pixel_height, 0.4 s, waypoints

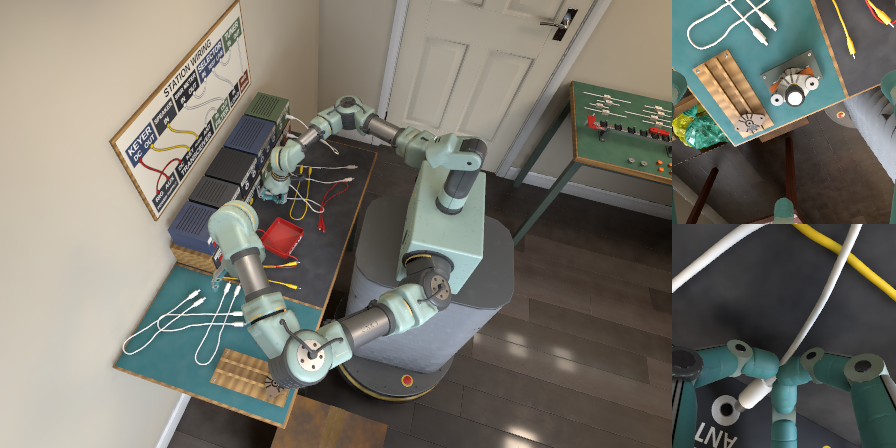R -171 1178 901, -23 97 7, -16 4 -99, 1, tips 0 -13 132, 1 2 132, -9 5 131. L -162 880 427, 0 100 0, 23 0 97, 142, tips 0 82 147, 71 -41 147, -71 -41 147. Base. Camera 1190, 4 83 56, 100 -5 0

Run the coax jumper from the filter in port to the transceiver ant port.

R271195015500500500499t500512492i484490485m514492488 L249278310500500500500 B500500500
